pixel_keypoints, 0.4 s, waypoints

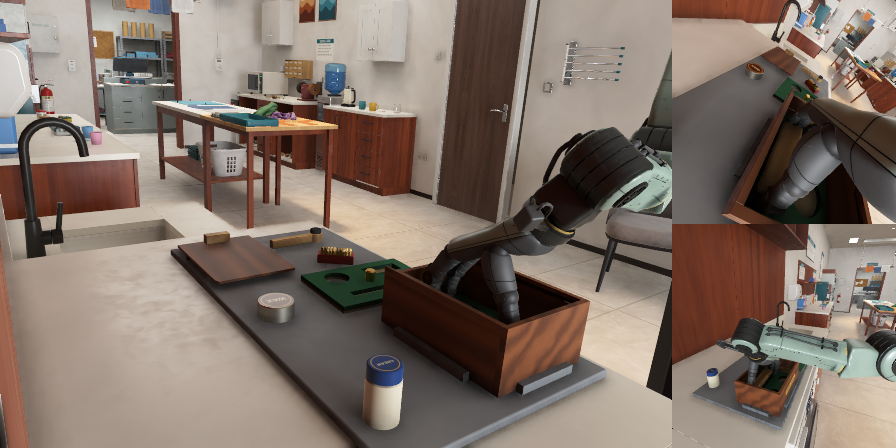R 171 132 697, -14 97 22, -55 -26 80, 115, tips 19 -15 146, 28 132 145, 6 132 147, -16 127 145. Base. Camera 371, 4 -96 -28

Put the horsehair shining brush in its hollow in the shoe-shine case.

R644525504666687507593626501t498522503i498477506m501485502r500501500 B500500500
